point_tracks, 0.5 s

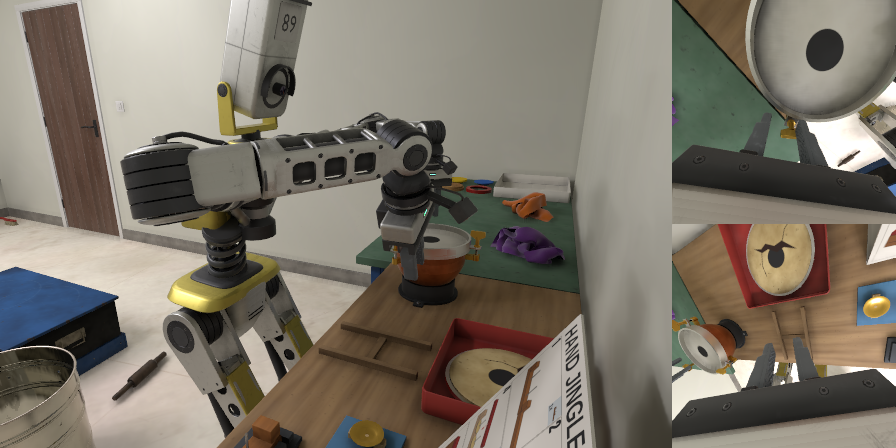R 124 64 678, 18 78 60, -41 61 -68, 26. L 244 -32 1141, 2 95 30, -98 8 -18, 35. Base. Camera 504, -2 -95 -30
0: (406.9, 202.3, 0.607)
1: (417.1, 253.9, 0.694)
2: (408.8, 273.6, 0.663)
10: (428.0, 166.7, 1.105)
11: (416.3, 212.0, 1.136)
12: (435.7, 210.5, 1.146)
base: (0.000, 0.000, 0.000)

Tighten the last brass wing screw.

0: (406.4, 202.2, 0.607)
1: (416.8, 253.7, 0.694)
2: (408.5, 273.4, 0.663)
10: (432.0, 164.8, 1.132)
11: (420.7, 209.5, 1.159)
12: (438.7, 207.3, 1.177)
